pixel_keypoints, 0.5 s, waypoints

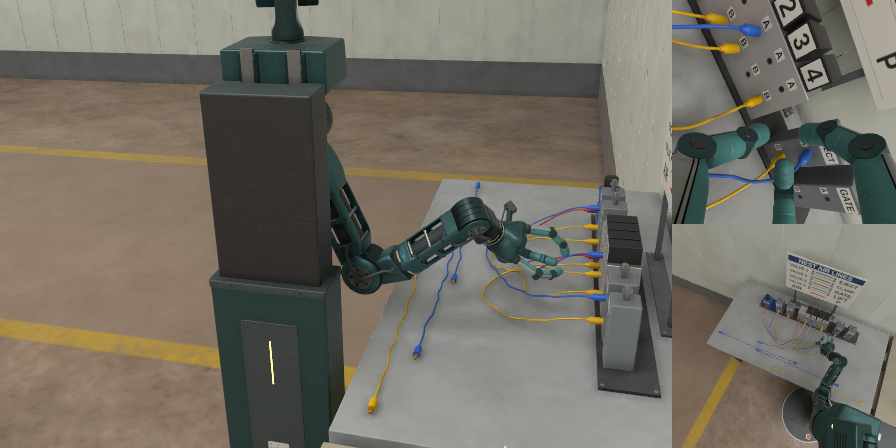R 466 78 1585, 92 38 14, 18 -7 -98, 30, tips 0 -23 152, 20 12 152, -20 12 152. Base. Camera 874, -4 -91 -40

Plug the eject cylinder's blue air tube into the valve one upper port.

R647480581671503607690497614t500499500i501500500m499501501 B500500500
